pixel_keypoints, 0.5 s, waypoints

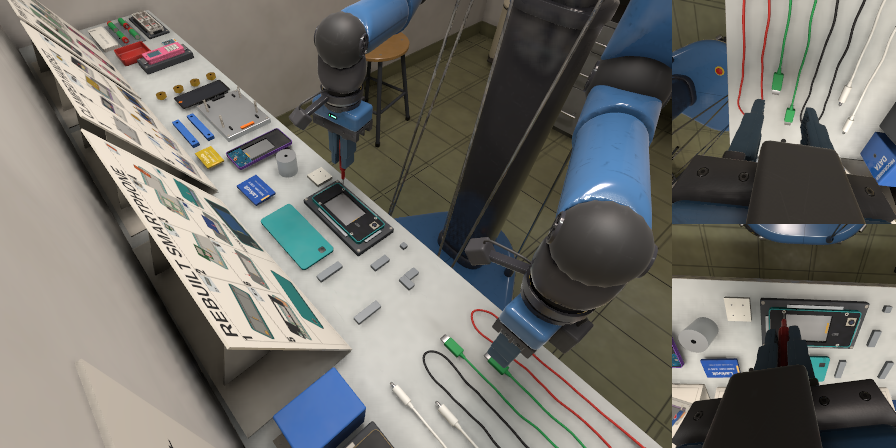R 13 -127 739, 2 63 78, 78 47 -41, 13. L 233 156 513, 2 62 78, -78 49 -37, 43. Base. Camera 605, -2 -63 -78

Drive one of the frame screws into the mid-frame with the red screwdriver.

R505325509502401505510408512 L712611498 B499500500
